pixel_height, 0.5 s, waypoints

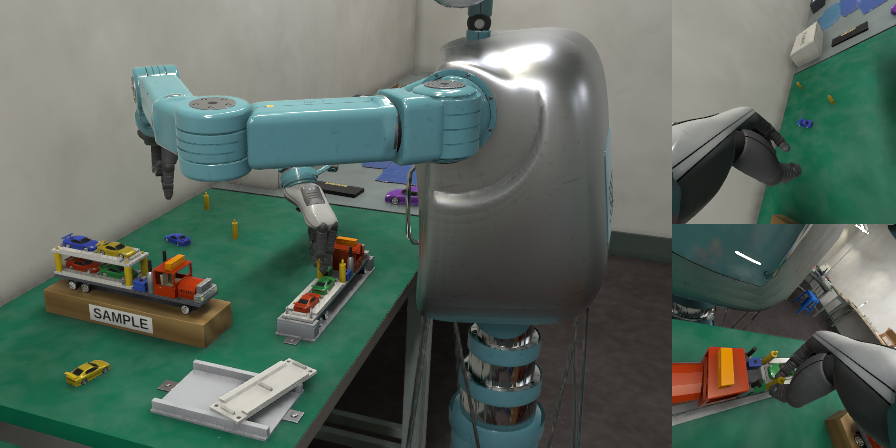R -24 526 1185, 0 100 -2, 41 -2 -91, 2, tips 15 33 124, 16 57 126, 7 45 63. L -295 410 1247, 0 100 0, 32 0 -95, 12, tips 15 -28 125, 16 -66 125, 6 -44 75. Base. Camera 589, 0 36 93, 100 -1 0

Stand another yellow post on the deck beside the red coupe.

R319253080500500500507t500496500i499507499m500500502 L180181175500500500501t500500500i500500500m500500500 B500500500
